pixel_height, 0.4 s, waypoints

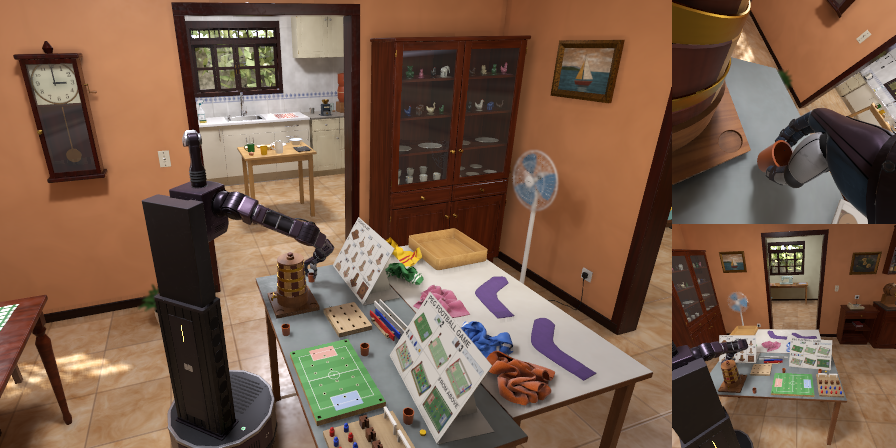R -139 1059 1927, 3 100 3, -78 0 63, 27, tips 13 17 104, 20 57 106, 5 57 105, -8 35 47, -18 35 43. Base. Camera 1127, -1 38 93, 100 2 0

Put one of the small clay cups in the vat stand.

R303279065500473500485t501514497i499493499m500493498r500500500l501499501 B500500500
